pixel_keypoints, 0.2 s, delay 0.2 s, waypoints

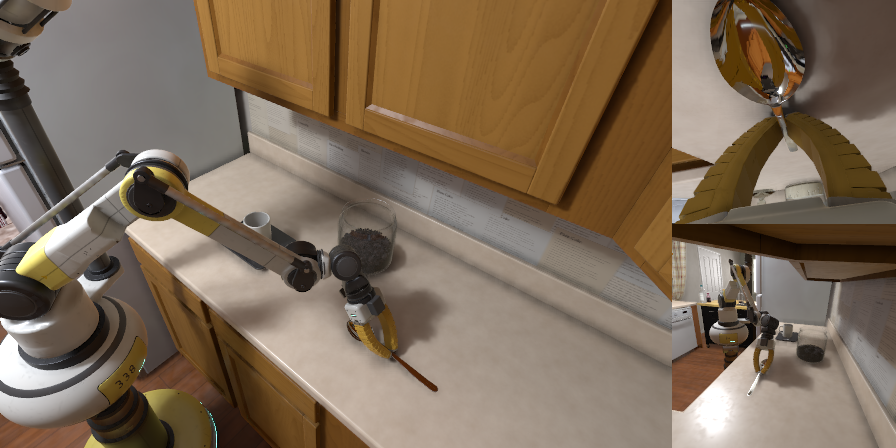R 131 316 942, 43 88 23, 67 -47 57, 5. Camera 859, 2 -77 -64

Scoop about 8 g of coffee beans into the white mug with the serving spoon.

R528614528534684516541681506
